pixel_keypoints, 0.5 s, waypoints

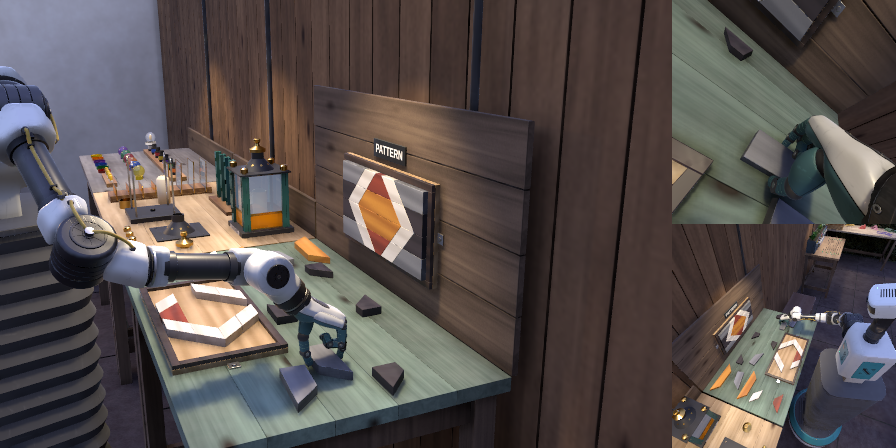R -22 255 1311, 3 96 28, 92 -14 38, 31, tips 14 14 125, 15 78 126, 7 43 74, -10 40 66, -21 39 60. Base. Camera 622, -1 -96 -27

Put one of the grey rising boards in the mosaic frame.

R485596496480684499496679494t501523496i502476495m500500497r500500497l501500497 B500500500
